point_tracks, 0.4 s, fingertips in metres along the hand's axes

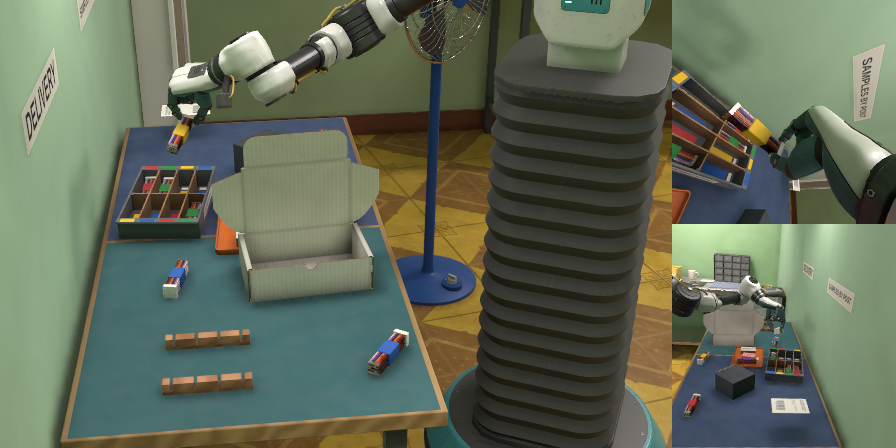R -293 -214 1917, -16 56 82, -97 -25 -2, 10, tips 18 28 124, 18 61 126, 6 45 62, -10 43 56, -22 42 51. Base. Camera 881, -1 -89 -46
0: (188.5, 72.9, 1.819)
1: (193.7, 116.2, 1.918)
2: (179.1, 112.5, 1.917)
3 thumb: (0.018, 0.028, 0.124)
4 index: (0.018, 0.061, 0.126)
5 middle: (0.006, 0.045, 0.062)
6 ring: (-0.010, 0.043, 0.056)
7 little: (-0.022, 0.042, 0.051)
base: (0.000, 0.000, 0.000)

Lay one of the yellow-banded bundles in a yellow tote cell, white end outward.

0: (176.1, 97.5, 1.908)
1: (186.8, 135.8, 2.008)
2: (177.2, 135.2, 2.008)
3 thumb: (0.019, 0.049, 0.117)
4 index: (0.019, 0.040, 0.117)
6 ring: (-0.010, 0.044, 0.056)
